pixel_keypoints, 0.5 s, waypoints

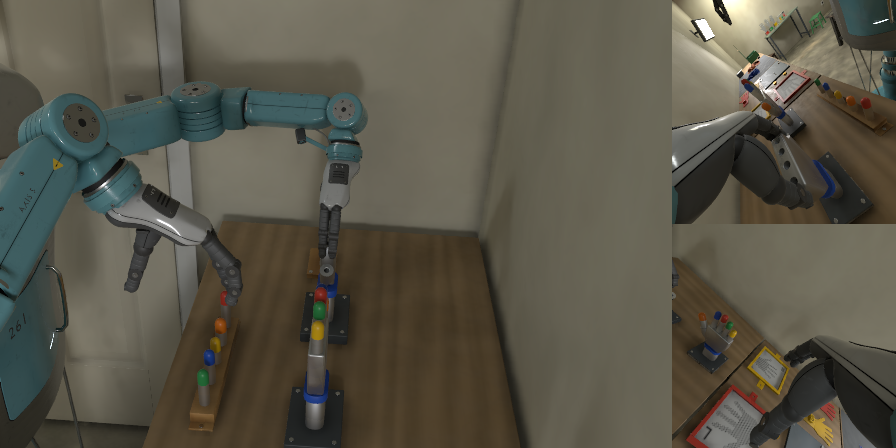R -180 73 864, -4 85 53, 100 6 -2, 96, tips 15 -12 123, 21 106 124, 4 106 125. L -12 20 1355, -6 85 53, 6 -53 85, 87, tips 16 0 124, 24 -103 125, 6 -101 125. Camera 1735, 4 -85 -53

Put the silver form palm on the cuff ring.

R339458500297586500395596500 L496438505494503500491544510t501464498i499515503m500521499
